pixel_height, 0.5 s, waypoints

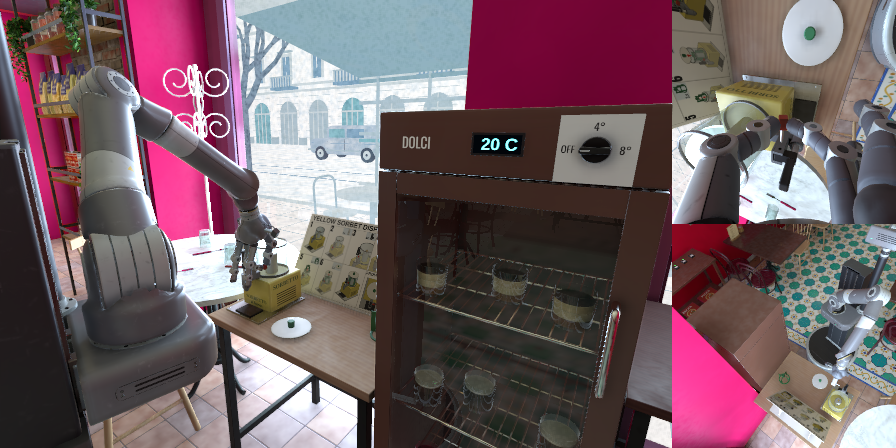R -243 435 1139, 10 96 27, -58 27 -77, 7, tips 0 -17 175, 30 95 176, 0 13 177, -30 100 175. Base. Camera 639, 0 26 97, 100 1 0

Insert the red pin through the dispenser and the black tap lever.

R258263194500500500493t500509497i500500500m500488495r500500500
